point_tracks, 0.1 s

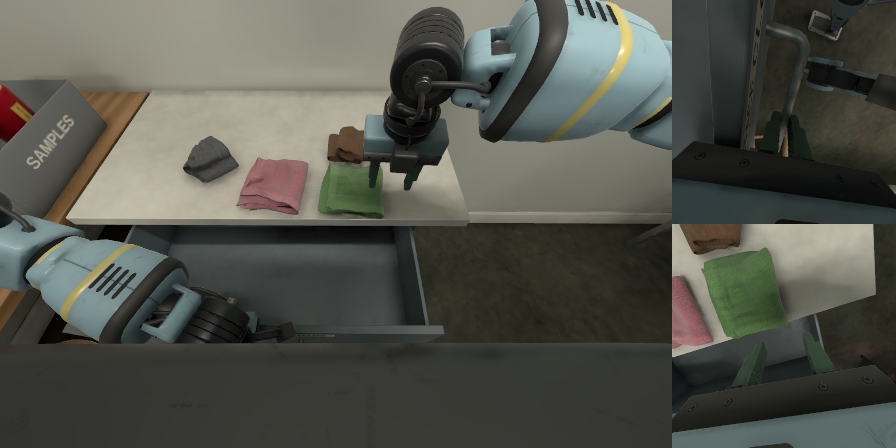R 97 -76 451, 1 45 89, 100 8 -5, 51. L -166 267 499, -3 60 80, 0 80 -60, 12. Base. Head 0 58. Camera 1250, 0 -53 -85
0: (405.7, 126.6, 0.344)
1: (369.3, 178.7, 0.452)
2: (409.6, 181.4, 0.449)
10: (232.6, 345.4, 0.403)
11: (248.9, 367.9, 0.489)
12: (252.1, 349.7, 0.508)
base: (0.000, 0.000, 0.000)
head: (-0.002, 1.011)

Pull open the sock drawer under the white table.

0: (406.1, 126.7, 0.343)
1: (369.5, 178.8, 0.452)
2: (409.8, 181.5, 0.448)
10: (233.5, 348.4, 0.405)
11: (250.8, 368.8, 0.493)
12: (252.8, 357.4, 0.505)
head: (-0.002, 1.010)
